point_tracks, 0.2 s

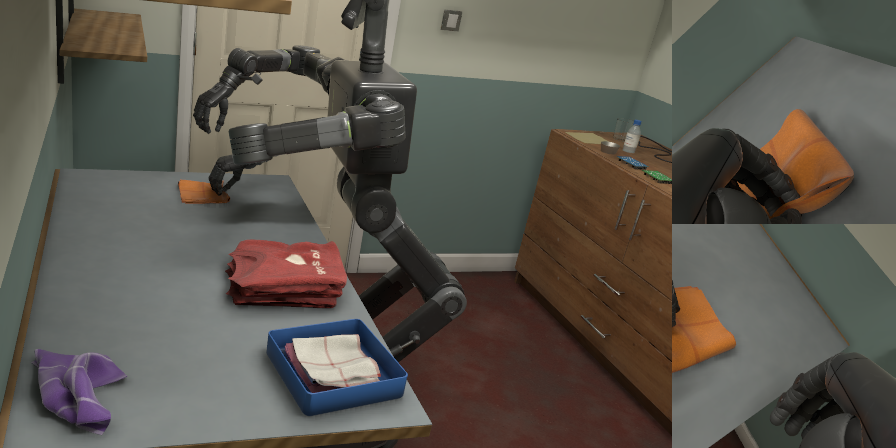R -376 -292 2161, -14 91 40, -72 18 -67, 20, tips 15 29 125, 21 64 125, 4 64 125, -13 65 121, -27 66 109. L -330 -100 2048, -35 87 34, 92 26 29, 0, tips 16 -43 122, 22 -57 125, 4 -56 124, -12 -53 121, -28 -55 109. Base. Camera 784, 13 -91 -40
0: (214.4, 88.4, 2.113)
1: (217.1, 126.5, 2.174)
2: (206.1, 127.7, 2.148)
3: (0.015, 0.029, 0.125)
4: (0.021, 0.064, 0.125)
5: (0.004, 0.064, 0.125)
6: (-0.013, 0.065, 0.121)
7: (-0.027, 0.066, 0.109)
10: (233.3, 150.9, 2.006)
11: (224.0, 189.4, 2.051)
12: (217.3, 187.5, 2.045)
13: (0.016, -0.043, 0.122)
14: (0.022, -0.057, 0.125)
15: (0.004, -0.056, 0.124)
16: (-0.012, -0.053, 0.121)
17: (-0.028, -0.055, 0.109)
base: (0.000, 0.000, 0.000)

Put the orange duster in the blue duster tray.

0: (214.3, 88.5, 2.113)
1: (217.0, 126.5, 2.174)
2: (206.0, 127.8, 2.148)
3: (0.015, 0.030, 0.125)
5: (0.004, 0.065, 0.124)
7: (-0.028, 0.066, 0.110)
10: (232.7, 149.4, 2.004)
11: (223.4, 188.0, 2.049)
12: (216.7, 186.1, 2.043)
13: (0.017, -0.059, 0.115)
14: (0.020, -0.045, 0.120)
15: (0.004, -0.052, 0.122)
